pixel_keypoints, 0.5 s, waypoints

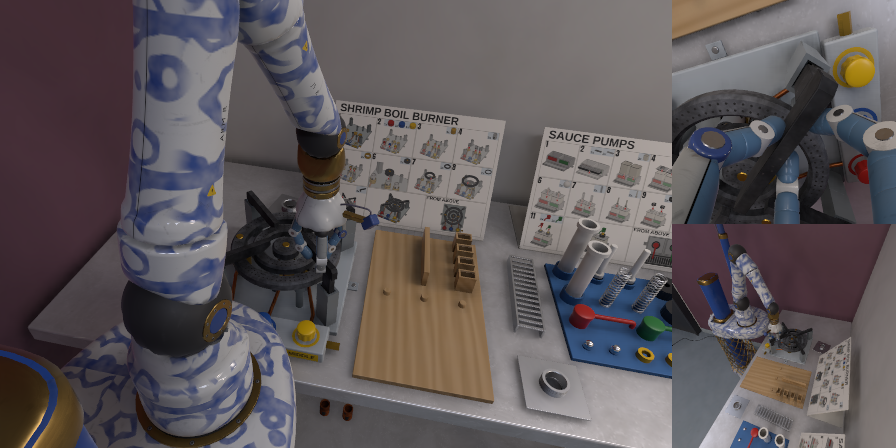R -27 59 793, -2 77 64, -83 34 -44, 22, tips 0 -7 146, 20 14 146, -20 15 146. Base. Camera 701, 6 -78 -62

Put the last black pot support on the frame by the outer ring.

R484473506493545503476555507t500520487i500485497m499485497 B500500500
